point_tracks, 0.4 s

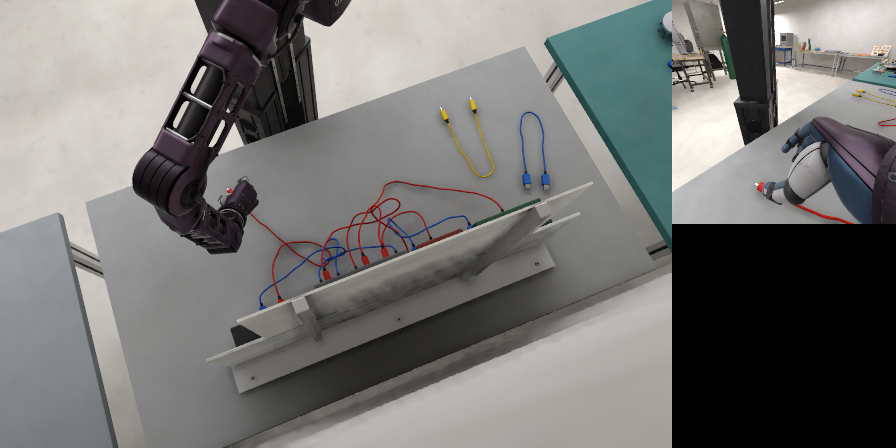R -244 -80 1190, -44 -19 88, 70 -69 20, 28, tips 12 12 104, 12 67 105, 6 37 62, -8 34 55, -18 33 50. Base. Camera 2058, -2 -30 -95
0: (245.2, 195.7, 1.084)
1: (223.0, 195.5, 1.185)
2: (238.2, 181.7, 1.195)
3: (0.012, 0.012, 0.104)
4: (0.012, 0.067, 0.105)
5: (0.006, 0.037, 0.062)
6: (-0.008, 0.034, 0.055)
7: (-0.018, 0.033, 0.050)
base: (0.000, 0.000, 0.000)

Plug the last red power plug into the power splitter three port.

0: (245.0, 197.8, 1.099)
1: (223.0, 197.5, 1.199)
2: (238.1, 183.7, 1.209)
3: (0.012, 0.011, 0.104)
4: (0.012, 0.068, 0.105)
7: (-0.018, 0.033, 0.049)
base: (0.000, 0.000, 0.001)
